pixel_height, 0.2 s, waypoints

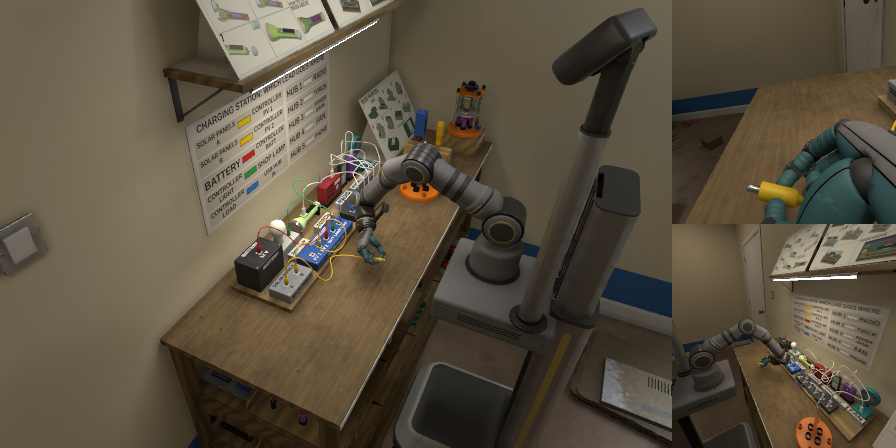R 130 941 1066, 58 57 -57, -70 0 -71, 2, tips 14 27 91, 16 46 92, 5 38 53. Base. Camera 1002, 0 60 80, 100 0 0

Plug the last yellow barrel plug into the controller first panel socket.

R374256083511510513498t501507497i501495497m500500500 B500500500
